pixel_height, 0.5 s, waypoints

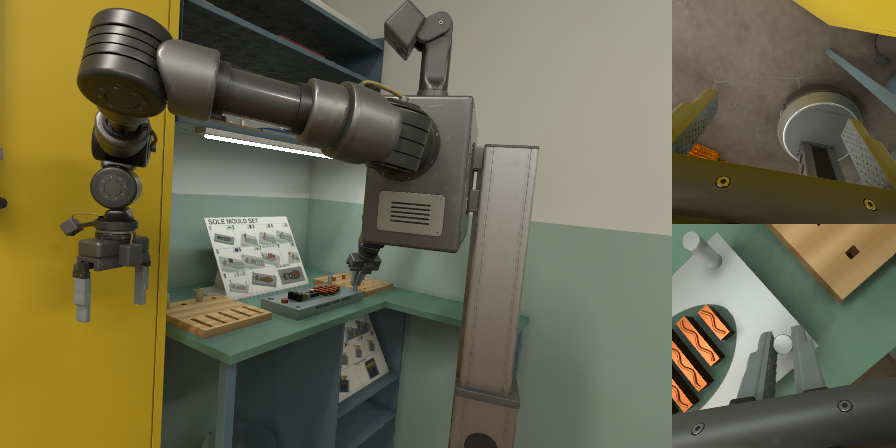R 100 340 1533, -20 87 46, 91 0 41, 15. L -374 239 738, 0 100 0, 33 0 94, 110. Base. Camera 409, 1 9 100, 100 -8 0

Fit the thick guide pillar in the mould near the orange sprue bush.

R355280072500500500515 L113305170 B500500500
